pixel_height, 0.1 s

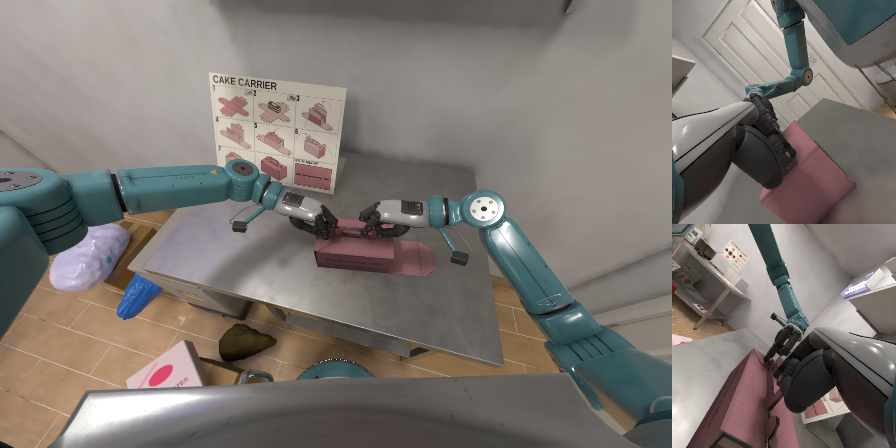R 68 421 280, -54 84 10, -82 -55 16, 0, tips 21 44 80, 17 49 125, 6 44 75. L -21 445 286, 49 86 -12, -84 50 22, 0, tips 21 -44 80, 18 -42 122, 6 -44 75. Base. Head -2 54. Camera 543, 0 81 58, 100 0 0

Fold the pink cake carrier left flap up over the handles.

R366226121500501500500t501500500i500499500m500500500 L325236091500500501500t500499500i502508496m500500500 B500500500
